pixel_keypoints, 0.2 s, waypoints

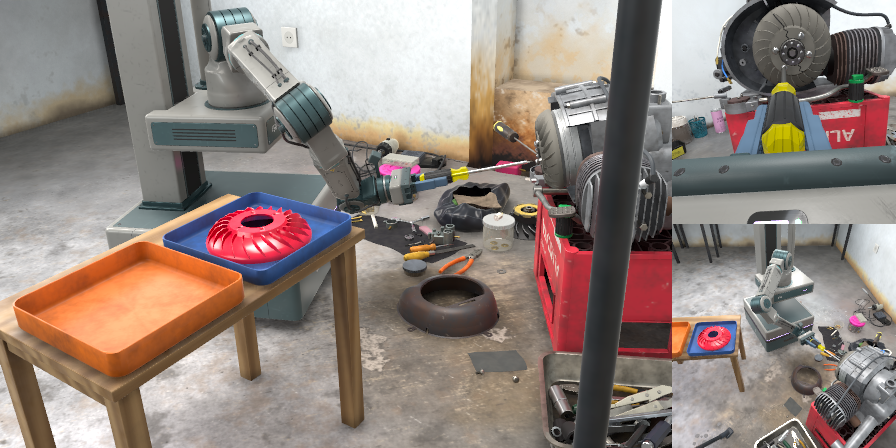R 250 -108 1682, 96 -17 -21, -12 44 -89, 31. Base. Camera 952, -6 -91 -42

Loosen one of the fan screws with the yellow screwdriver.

R555444501603418489605443513 B500500500
